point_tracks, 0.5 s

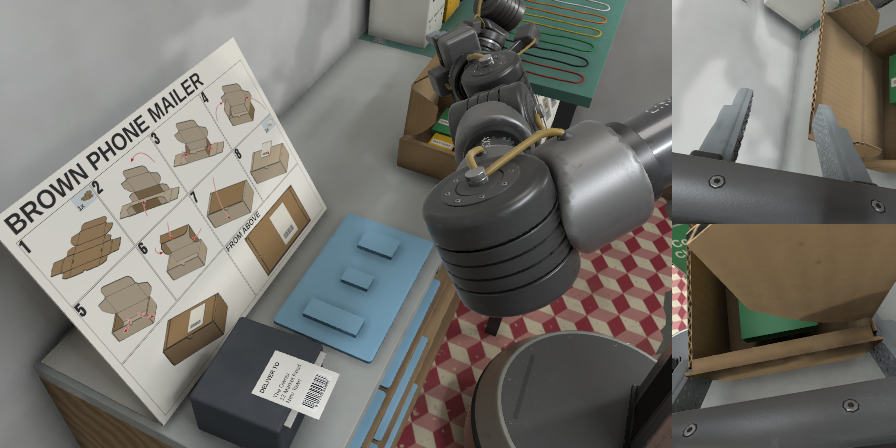R 236 -213 1155, -35 94 1, -89 -33 31, 105. L 157 -251 912, -19 -45 87, 38 79 48, 49. Base. Camera 1524, 2 -72 -70
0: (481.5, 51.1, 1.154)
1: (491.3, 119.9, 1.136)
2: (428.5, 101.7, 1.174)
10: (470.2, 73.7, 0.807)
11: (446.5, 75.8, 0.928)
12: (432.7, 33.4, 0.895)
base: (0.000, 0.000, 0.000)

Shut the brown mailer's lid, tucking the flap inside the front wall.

0: (481.3, 50.8, 1.155)
1: (489.0, 118.9, 1.138)
2: (430.3, 102.0, 1.174)
10: (468.3, 11.1, 0.815)
11: (443.4, 45.6, 0.939)
12: (418.3, 7.5, 0.920)
base: (0.000, 0.000, 0.001)
